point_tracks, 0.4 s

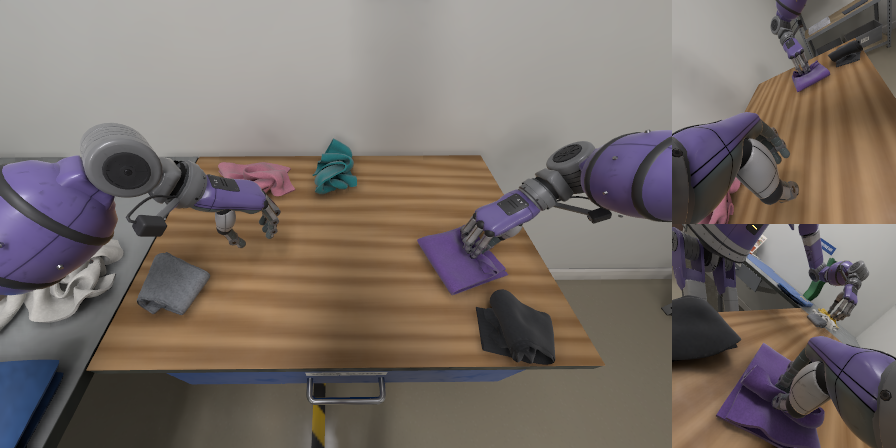R 297 56 566, -16 67 72, -94 12 -32, 4, tips 15 35 125, 21 53 126, 7 53 127, -13 47 121. L -146 22 479, 0 64 77, -86 39 -33, 35, tips 15 -22 124, 21 -72 125, 4 -71 126, -12 -72 122. Base. Head 0 50. Camera 1302, 0 -64 -77
0: (511.3, 209.3, 0.479)
1: (479.5, 248.8, 0.570)
2: (470.9, 250.4, 0.562)
3: (0.015, 0.035, 0.125)
4: (0.021, 0.053, 0.126)
5: (0.007, 0.053, 0.127)
6: (-0.013, 0.047, 0.121)
10: (234.2, 184.6, 0.387)
11: (238.6, 241.3, 0.470)
12: (268.0, 229.0, 0.488)
13: (0.015, -0.022, 0.124)
14: (0.021, -0.072, 0.125)
15: (0.004, -0.071, 0.126)
16: (-0.012, -0.072, 0.122)
base: (0.000, 0.000, 0.000)
head: (-0.001, 0.871)

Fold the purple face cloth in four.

0: (512.9, 209.3, 0.481)
1: (479.8, 248.7, 0.571)
2: (472.6, 250.1, 0.564)
3: (0.018, 0.060, 0.114)
4: (0.020, 0.037, 0.119)
5: (0.005, 0.044, 0.122)
6: (-0.013, 0.050, 0.122)
10: (234.5, 184.4, 0.388)
11: (238.8, 241.1, 0.470)
12: (268.2, 228.8, 0.488)
14: (0.021, -0.072, 0.126)
head: (-0.002, 0.868)
